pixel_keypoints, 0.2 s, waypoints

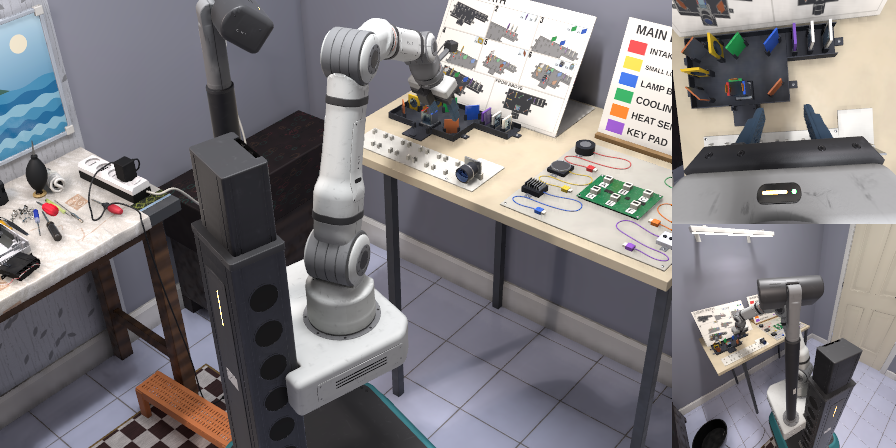R 261 -272 2235, 35 54 77, 74 36 -58, 56. Base. Camera 1968, -7 -82 -57

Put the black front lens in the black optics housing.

R610311460610353463637368462 B500500499
